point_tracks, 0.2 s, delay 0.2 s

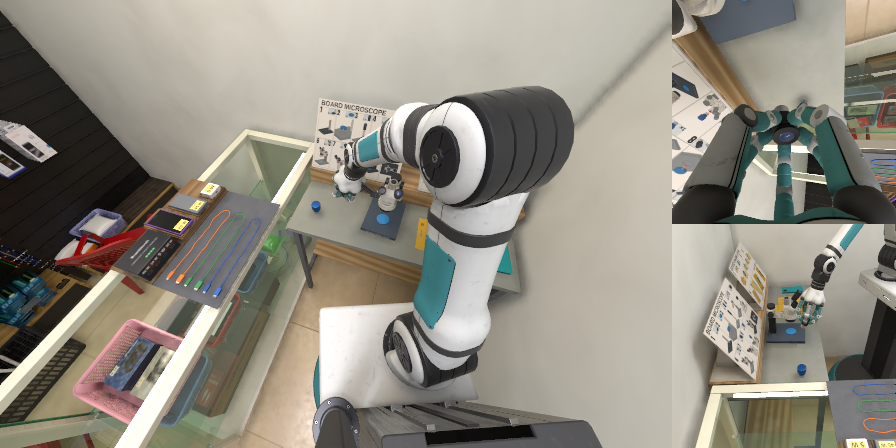R 35 -125 846, -12 24 96, -99 -4 -11, 26, tips 0 -19 147, 19 -6 146, 13 18 146, -13 18 146, -19 -6 147. Base. Camera 847, 0 -57 -82
0: (350.0, 175.8, 0.730)
1: (350.2, 190.3, 0.848)
2: (338.1, 189.6, 0.843)
3: (0.000, -0.019, 0.147)
4: (0.019, -0.006, 0.146)
5: (0.013, 0.018, 0.146)
6: (-0.013, 0.018, 0.146)
7: (-0.019, -0.006, 0.147)
base: (0.000, 0.000, 0.000)

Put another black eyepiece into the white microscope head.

0: (375.5, 174.1, 0.674)
1: (371.9, 185.9, 0.794)
2: (363.4, 187.4, 0.792)
3: (0.000, 0.003, 0.133)
4: (-0.008, 0.003, 0.128)
5: (-0.005, -0.007, 0.127)
6: (0.004, -0.005, 0.128)
7: (0.010, 0.004, 0.126)
